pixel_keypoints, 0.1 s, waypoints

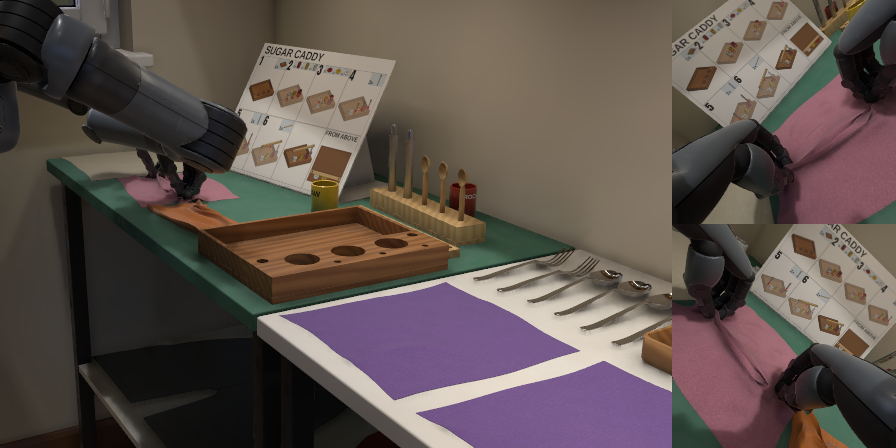R -304 -62 1746, -1 96 28, 77 -17 62, 0, tips 16 53 121, 25 59 124, 6 55 124, -13 53 121. L -376 -109 1896, -2 96 29, -93 9 -37, 0, tips 18 -43 122, 25 -58 123, 6 -51 125, -13 -51 121. Base. Camera 1264, 2 -96 -29

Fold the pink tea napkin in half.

R340356500338449499347446500t507530481i498482492m500488494r500500500 L319333500315418499327417501t504467481i499515493m500513494r500500500 B500500500
